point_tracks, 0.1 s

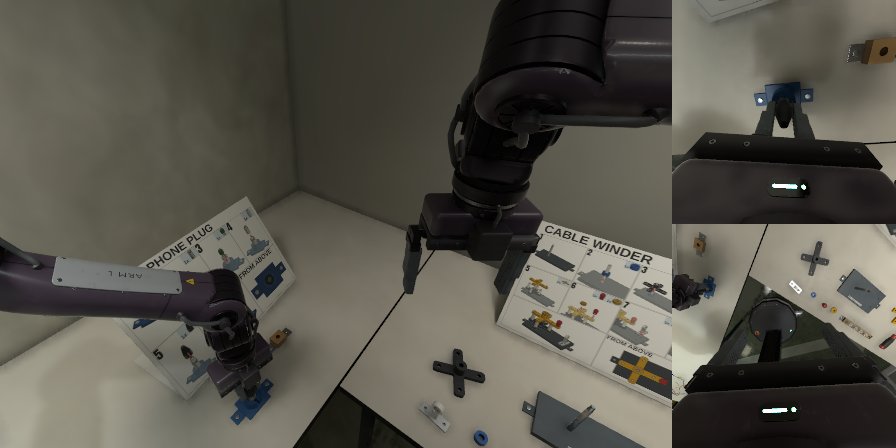R 155 75 389, 0 81 58, 100 0 0, 110. L -183 345 635, -1 81 58, 73 -39 56, 24. Base. Camera 1507, 0 -81 -58
0: (481.1, 202.0, 0.319)
1: (404.5, 281.4, 0.389)
2: (505.4, 281.5, 0.389)
10: (237.6, 355.2, 0.565)
11: (257.0, 379.9, 0.647)
12: (238.5, 394.5, 0.622)
base: (0.000, 0.000, 0.000)

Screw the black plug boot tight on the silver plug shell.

10: (237.7, 355.1, 0.565)
11: (259.4, 378.2, 0.650)
12: (236.6, 396.2, 0.620)
base: (0.000, 0.000, -0.001)
